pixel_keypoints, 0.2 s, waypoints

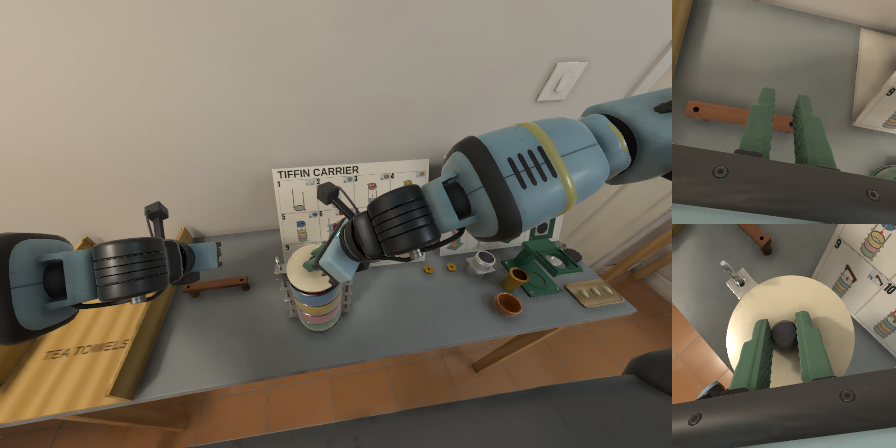R -41 68 425, -59 34 73, 42 -64 64, 20. L -280 65 497, -9 5 100, 99 -8 9, 17. Base. Head -7 45. Camera 569, 0 -71 -71

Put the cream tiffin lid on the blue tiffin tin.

R518528508475560522480548492 L340551500 B500500500
